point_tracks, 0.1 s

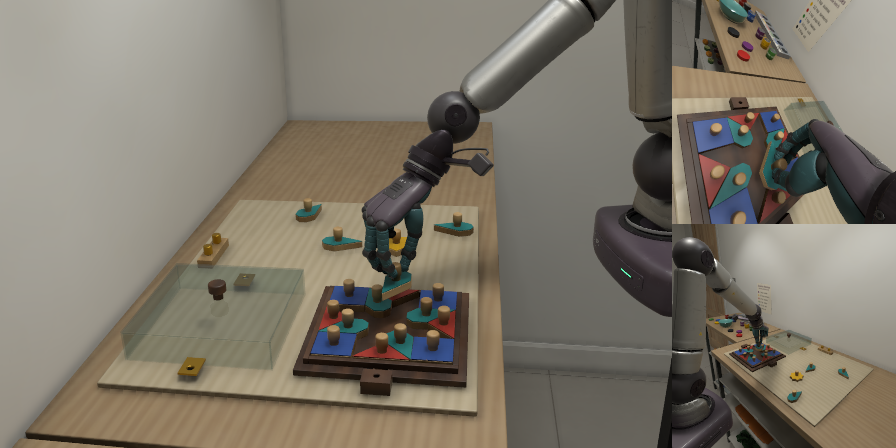R 89 63 1131, 4 91 41, -87 23 -43, 10, tips 15 32 124, 23 57 125, 6 58 125, -9 41 58, -21 41 52. Base. Camera 626, -4 -92 -40
0: (393.7, 190.6, 1.082)
1: (402.5, 262.3, 1.137)
2: (385.8, 267.4, 1.125)
3: (0.015, 0.032, 0.124)
4: (0.023, 0.057, 0.125)
5: (0.006, 0.058, 0.125)
6: (-0.009, 0.041, 0.058)
7: (-0.021, 0.041, 0.052)
base: (0.000, 0.000, 0.000)

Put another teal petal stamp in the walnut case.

0: (372.8, 217.0, 1.031)
1: (379.4, 291.8, 1.084)
2: (367.3, 295.3, 1.076)
3: (0.016, 0.042, 0.121)
4: (0.022, 0.052, 0.124)
5: (0.006, 0.053, 0.123)
6: (-0.010, 0.041, 0.057)
